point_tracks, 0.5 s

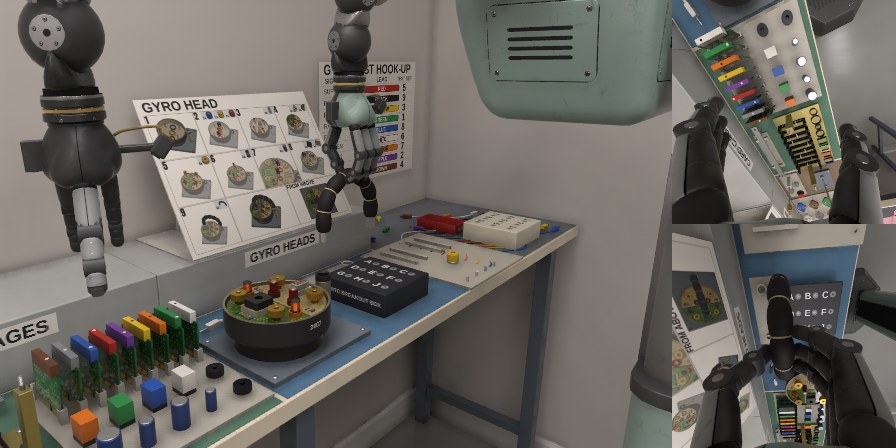R 25 -98 1040, 1 96 28, 76 18 -63, 20, tips 0 -21 144, 23 17 146, 0 17 146, -23 16 146. L -265 36 614, 2 96 29, 38 27 -89, 126, tips 0 76 145, 23 -74 147, 0 -74 147, -23 -74 147. Base. Camera 427, 0 -96 -28
0: (348.5, 105.7, 1.006)
1: (340.3, 169.6, 1.053)
2: (356.9, 172.1, 1.028)
3: (0.000, -0.021, 0.144)
4: (0.023, 0.017, 0.146)
5: (0.000, 0.017, 0.146)
6: (-0.023, 0.016, 0.146)
10: (79.2, 147.3, 0.579)
11: (95.4, 278.5, 0.550)
12: (95.8, 236.1, 0.679)
13: (0.000, 0.076, 0.145)
14: (0.023, -0.074, 0.147)
15: (0.000, -0.074, 0.147)
16: (-0.023, -0.074, 0.147)
base: (0.000, 0.000, 0.000)

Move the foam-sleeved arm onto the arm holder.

0: (324.6, 123.0, 1.040)
1: (320.6, 184.7, 1.081)
2: (330.3, 186.4, 1.065)
3: (0.000, 0.007, 0.130)
4: (0.023, 0.001, 0.140)
5: (0.000, 0.001, 0.140)
6: (-0.023, 0.001, 0.140)
10: (78.6, 147.7, 0.579)
11: (94.9, 278.7, 0.550)
12: (95.4, 236.3, 0.679)
